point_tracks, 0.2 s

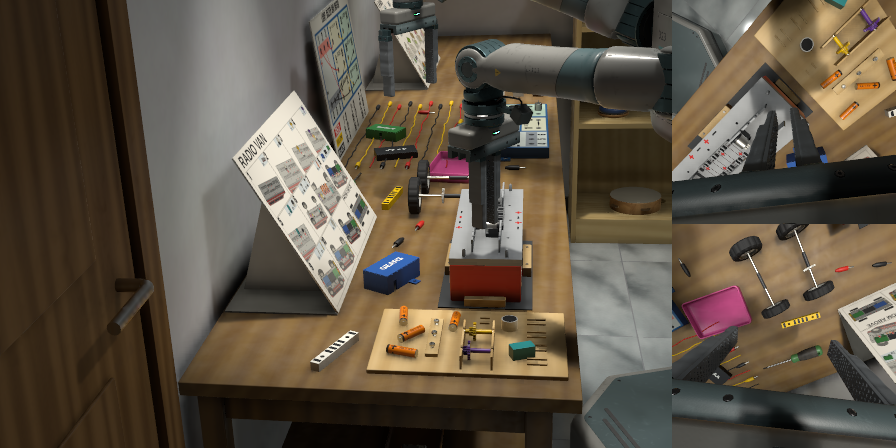R 161 -302 2152, 6 93 36, -70 30 -65, 128. L 248 -10 1655, 6 93 37, -72 30 -63, 19. Base. Camera 760, -6 -93 -36
0: (407.7, 27.3, 2.109)
1: (431.5, 76.1, 2.200)
2: (386.8, 90.1, 2.104)
10: (483.4, 148.1, 1.611)
11: (476.7, 220.6, 1.643)
12: (491.2, 213.8, 1.667)
base: (0.000, 0.000, 0.000)

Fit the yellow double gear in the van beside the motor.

0: (407.7, 27.2, 2.109)
1: (431.5, 76.0, 2.200)
2: (386.8, 90.0, 2.104)
10: (480.5, 165.4, 1.554)
11: (470.1, 238.7, 1.592)
12: (491.6, 234.4, 1.603)
